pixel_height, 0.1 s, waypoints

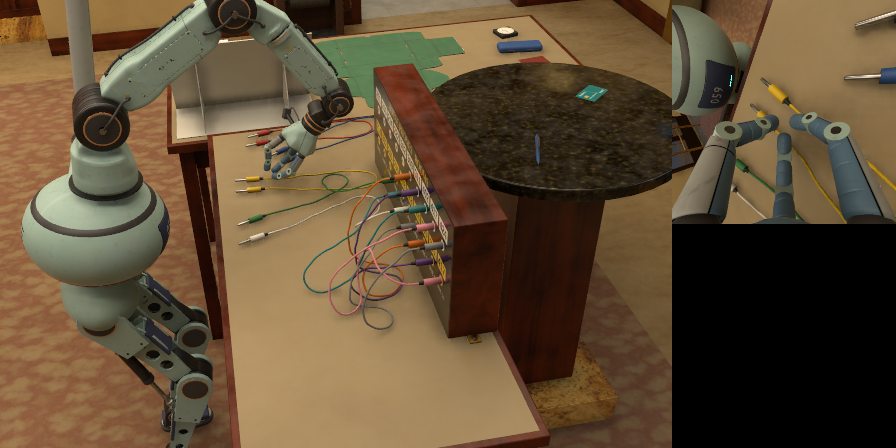R -201 1044 1700, -66 75 -5, 74 67 5, 16, tips 0 -15 146, 14 8 147, -14 8 147. Base. Camera 1085, -2 58 81, 100 4 0

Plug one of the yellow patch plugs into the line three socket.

R268169039500500500499t500501500i501500500m500500500 B500500500
